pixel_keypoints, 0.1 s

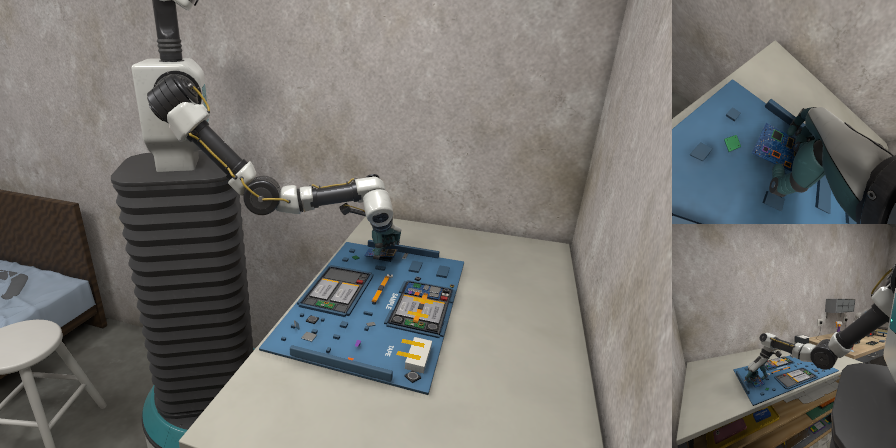R 135 92 1425, 0 91 40, 35 -38 86, 31, tips 15 15 110, 16 78 109, 6 44 68, -10 41 60, -21 40 54. Base. Camera 682, 0 -91 -40

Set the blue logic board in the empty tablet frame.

R541487489538545494541537485t500505499i500497499m500501498r499501499l500501499 B500500500
